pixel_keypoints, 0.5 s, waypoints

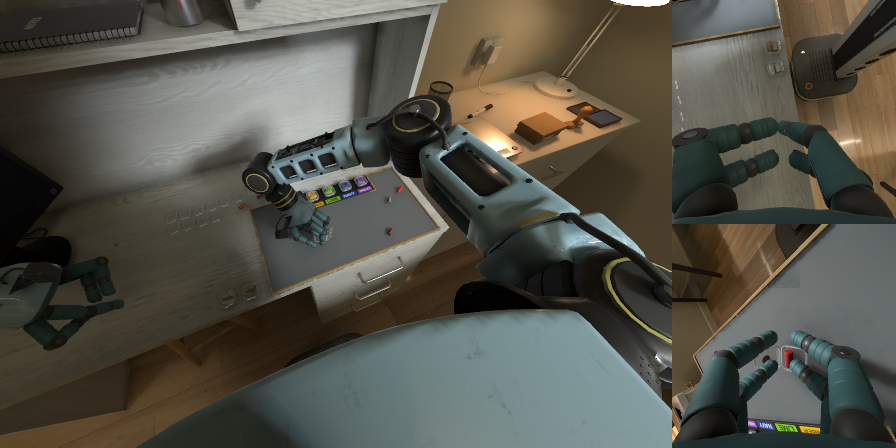R -46 35 600, 48 64 60, -85 17 50, 12, tips 19 -14 131, 19 14 131, -19 14 131, -19 -14 131. L -383 137 385, 41 42 81, 20 82 -53, 0, tips 1 0 132, 19 -13 105, -19 -13 106, -19 12 105. Base. Head -22 57. Camera 561, 0 -54 -84

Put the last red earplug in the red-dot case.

R481427498504486494491486499t500497500i500503500m500503500r500497500 Lt500500500i500500500m500500500r500500501 B500500500
